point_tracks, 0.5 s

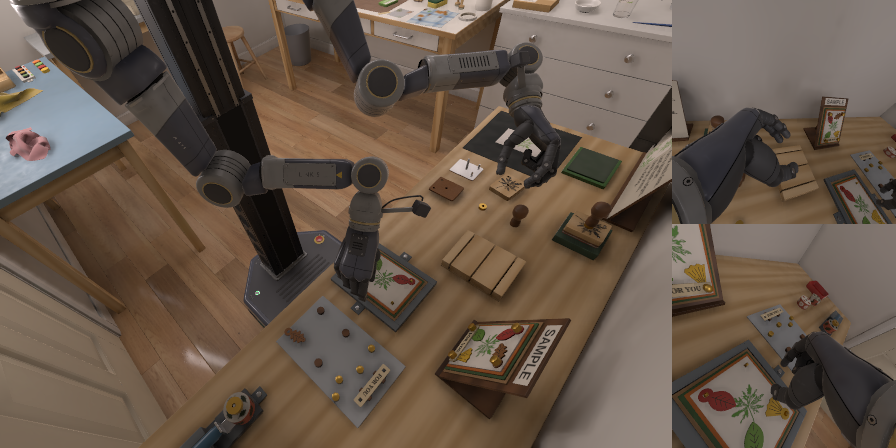R 66 131 694, 15 66 73, -37 72 -58, 19, tips 15 23 124, 15 70 125, 6 44 74, -10 41 66, -22 39 59. L 354 -98 653, -48 86 15, -72 -49 50, 40, tips 15 -20 124, 24 -74 126, 7 -75 126, -10 -40 66, -22 -39 60. Base. Camera 1484, -11 -62 -77
0: (361.4, 250.8, 0.606)
1: (369.5, 277.9, 0.705)
2: (363.6, 293.2, 0.683)
3: (0.015, 0.023, 0.124)
4: (0.015, 0.070, 0.125)
5: (0.006, 0.044, 0.074)
6: (-0.010, 0.041, 0.066)
7: (-0.022, 0.039, 0.059)
10: (550.3, 118.0, 0.635)
11: (500.3, 167.3, 0.668)
12: (530.3, 179.9, 0.639)
13: (0.015, -0.020, 0.124)
14: (0.024, -0.074, 0.126)
15: (0.007, -0.075, 0.126)
16: (-0.010, -0.040, 0.066)
17: (-0.022, -0.039, 0.060)
base: (0.000, 0.000, 0.000)

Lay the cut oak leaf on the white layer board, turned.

0: (281.2, 273.6, 0.606)
1: (317.9, 301.7, 0.683)
2: (308.8, 317.8, 0.663)
5: (0.006, 0.044, 0.073)
7: (-0.022, 0.039, 0.060)
10: (550.0, 117.9, 0.635)
11: (500.0, 167.3, 0.668)
12: (530.0, 179.9, 0.638)
17: (-0.021, -0.039, 0.059)
